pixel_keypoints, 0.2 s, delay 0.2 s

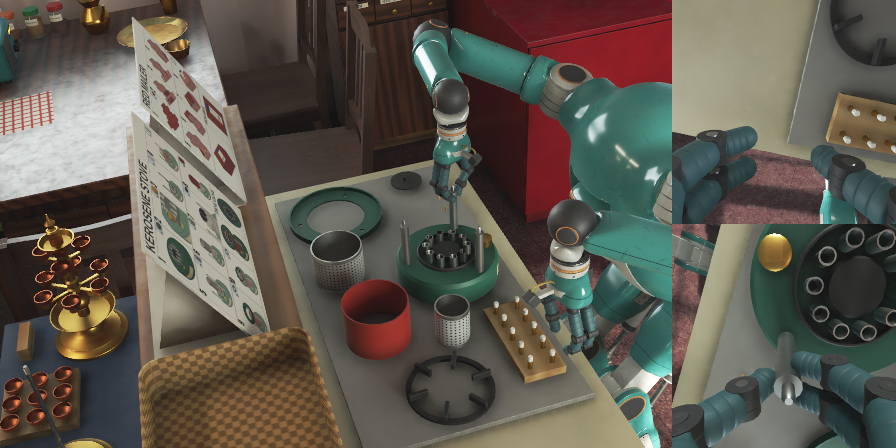R 256 -70 1848, 11 79 60, -78 44 -44, 8, tips 0 -13 146, 12 13 146, -12 12 146. L 382 184 1414, 11 79 60, -39 -52 76, 35, tips 0 27 145, 12 -26 146, -12 -26 147. Base. Camera 1245, -11 -79 -60

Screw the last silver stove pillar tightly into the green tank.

R614382498620451493611451503t500510496i500493497m500496498 L729582500717649498735677501t500500500i500500500m500500500 B500500500
